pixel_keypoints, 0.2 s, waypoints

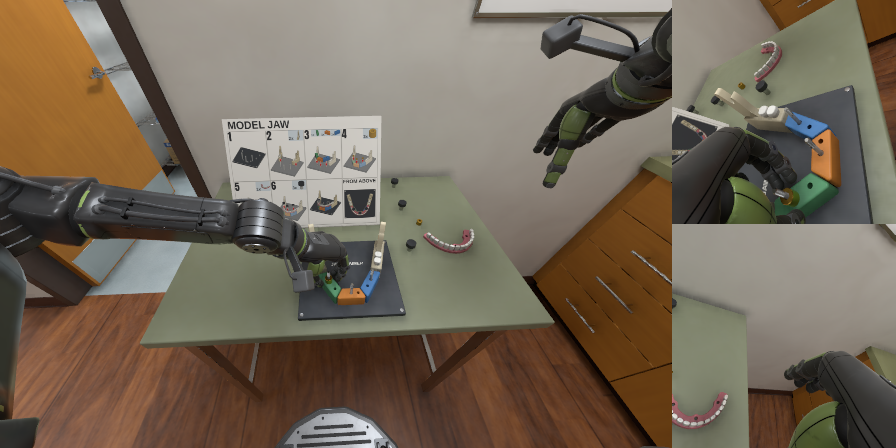R 353 -103 392, 1 71 70, 46 -63 63, 96, tips 15 -12 123, 21 106 124, 4 106 125, -13 107 122, -28 104 102. L -17 117 508, -1 73 69, -85 36 -39, 24, tips 15 -27 124, 24 -66 125, 6 -67 125, -10 -41 63, -21 -39 57. Base. Head -3 44. Camera 1355, 0 -72 -70

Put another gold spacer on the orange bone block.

R764284500712433501705385500 L490518485480584485501567490t500501500i500500500m500500500r500500502l500500501 B500501500 E503500
